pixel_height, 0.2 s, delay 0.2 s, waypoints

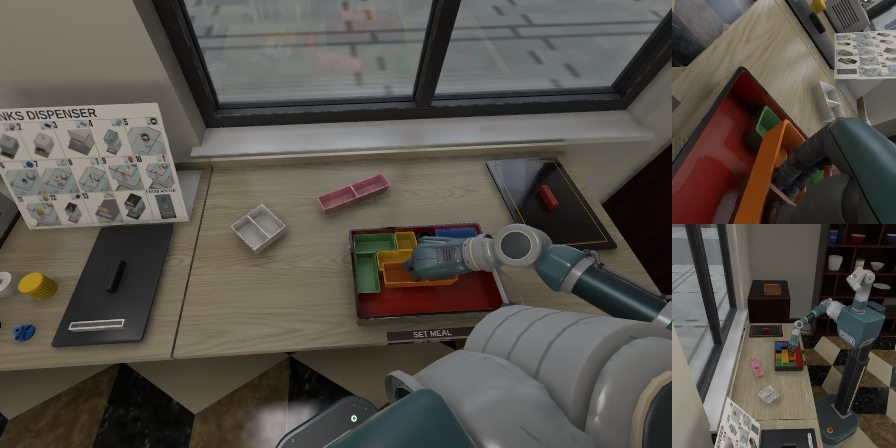R 176 617 290, -10 95 28, -100 -10 0, 0, tips 15 39 124, 23 52 126, 7 54 125, -10 43 56, -22 42 51. Base. Head -29 56. Camera 701, 0 83 56, 100 0 0

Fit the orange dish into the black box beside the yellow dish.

R416274066500501500500t502516494i498490496m499492496r500500500l500500500 B500499500 E501500
